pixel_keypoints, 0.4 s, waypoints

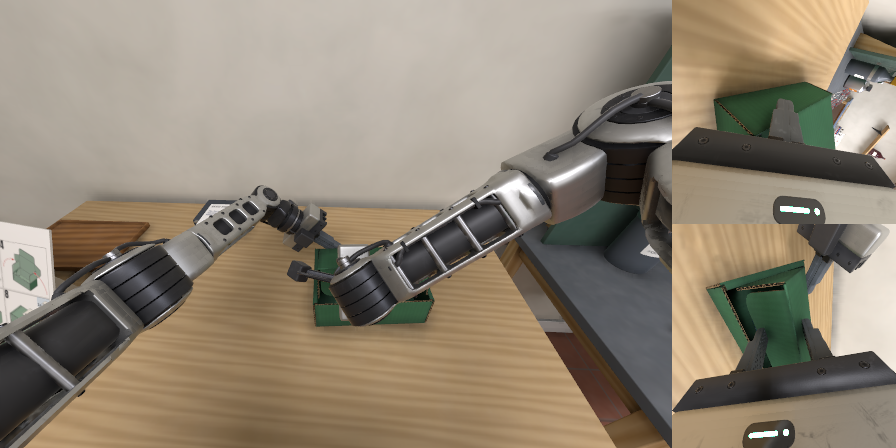R 25 100 497, -3 11 99, -2 -99 11, 49. L 0 57 643, 76 49 42, 64 -61 -46, 0. Base. Camera 523, 0 -78 -62

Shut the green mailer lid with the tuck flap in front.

R519612492512627493511564495 L460498501501529500496536500 B500500500
